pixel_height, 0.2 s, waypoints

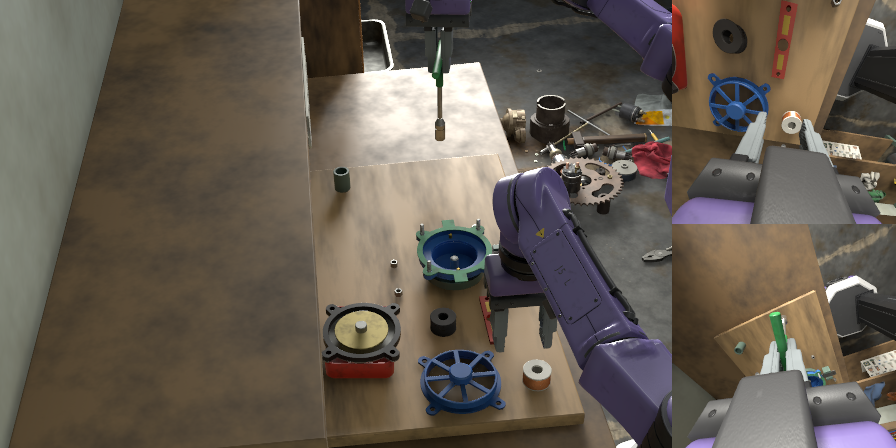R 106 767 1364, 0 100 0, 98 0 -18, 11. L 171 898 887, -1 100 0, 100 1 5, 49. Base. Camera 982, -5 62 78, 100 7 0

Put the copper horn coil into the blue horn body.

R438061216500500500489 L538351073500501499500 B500500500
